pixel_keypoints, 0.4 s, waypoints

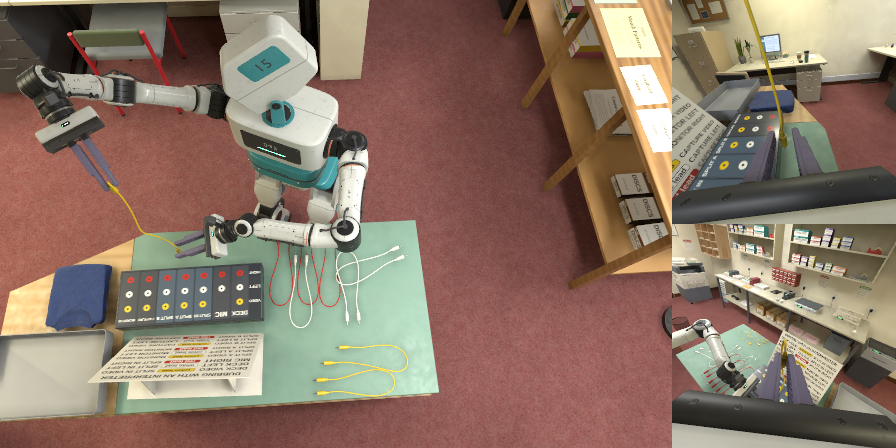R -526 -94 1026, 50 84 21, -81 54 -24, 10. L -497 81 1405, -89 30 34, -18 -92 34, 30. Base. Camera 1507, 2 -37 -93

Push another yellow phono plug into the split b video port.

R242371500278435499270442501 L374520500344532497344541504 B500500500
